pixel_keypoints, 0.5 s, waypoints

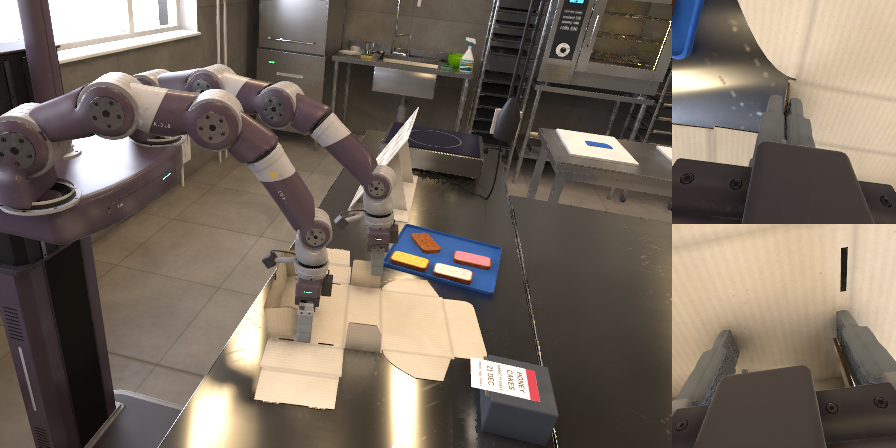R -63 206 1072, -10 89 45, -6 45 -89, 93. L 98 107 1208, 1 89 46, -8 46 -89, 6. Base. Camera 691, 9 -89 -46

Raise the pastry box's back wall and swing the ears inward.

R474577506473624506467675500 L530488491530557495530552489 B500500500
